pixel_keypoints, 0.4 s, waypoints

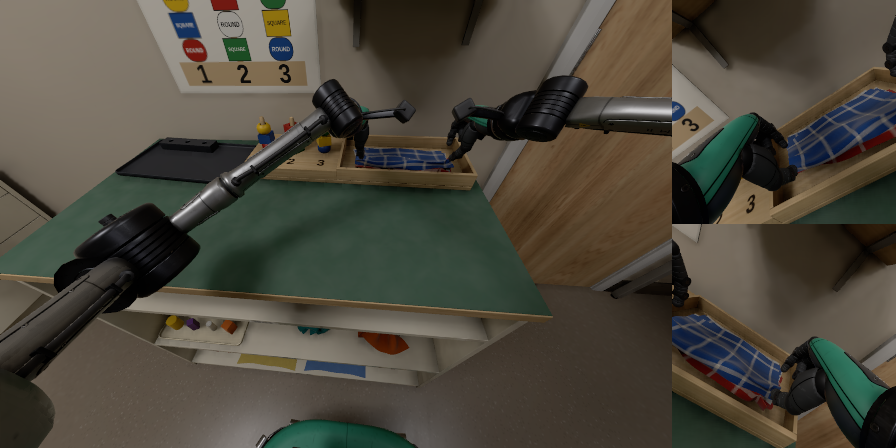R 272 -177 525, -5 38 92, 6 -92 39, 17, tips 15 25 124, 15 70 125, 7 43 74, -10 40 66, -21 39 59. L 64 -191 554, 17 40 90, -13 91 -38, 17, tips 15 -24 124, 15 -69 126, 6 -43 74, -10 -40 66, -21 -39 60. Base. Head 6 31. Camera 356, -3 -68 -73

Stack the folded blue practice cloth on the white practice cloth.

R655304448619389456617366462t500500500i500500500m500500500r500500499l500500500 L521306452524386459525364465t500500500i500500500m500500500r500500500l500500500
